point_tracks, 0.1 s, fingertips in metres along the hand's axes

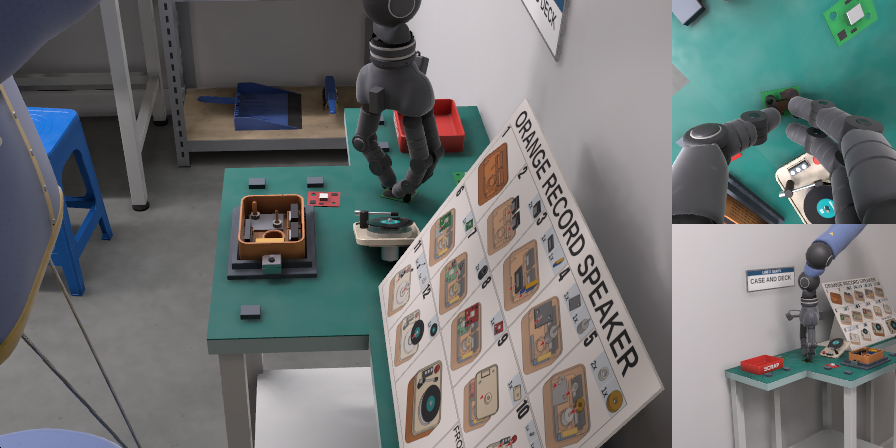R 87 -66 1228, 7 83 55, 81 28 -52, 6, tips 0 -15 176, 15 14 178, -15 13 178. Camera 1505, 0 -81 -59
0: (393.5, 99.0, 1.162)
1: (388.3, 173.9, 1.235)
2: (403.9, 178.5, 1.222)
3 thumb: (0.000, -0.015, 0.176)
4 index: (0.015, 0.014, 0.178)
5 middle: (-0.015, 0.013, 0.178)

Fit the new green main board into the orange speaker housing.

0: (397.1, 89.7, 1.156)
1: (391.5, 165.6, 1.229)
2: (407.6, 170.0, 1.215)
3 thumb: (0.000, -0.014, 0.176)
